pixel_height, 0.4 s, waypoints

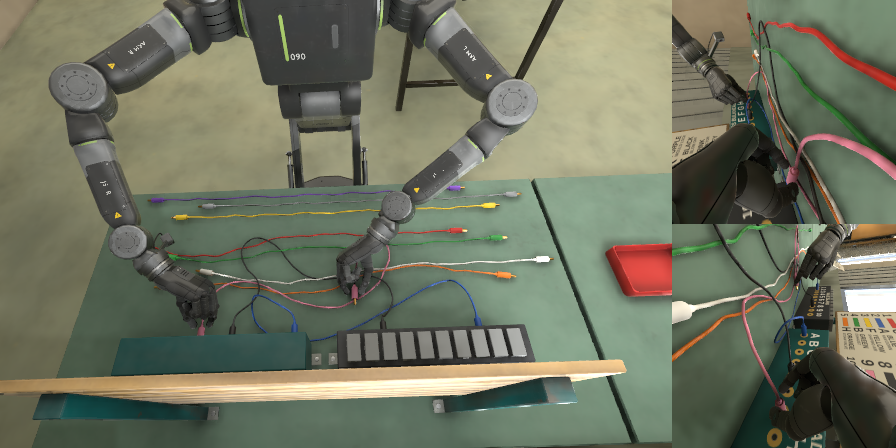R -317 748 188, 4 69 -72, 100 -1 5, 9, tips 15 30 124, 15 64 125, 6 43 74, -10 41 66, -21 39 60. L 20 789 274, 1 62 -78, 100 1 2, 9, tips 15 -29 124, 15 -64 125, 6 -43 74, -10 -40 66, -21 -39 59. Base. Camera 809, -3 87 50, 100 3 0

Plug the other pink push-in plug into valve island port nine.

R200321061500500500501t499500500i500500500m500500500r500500500l500500500 L353289014500500500499t500500500i500500500m500500500r500500500l500500500 B500500500
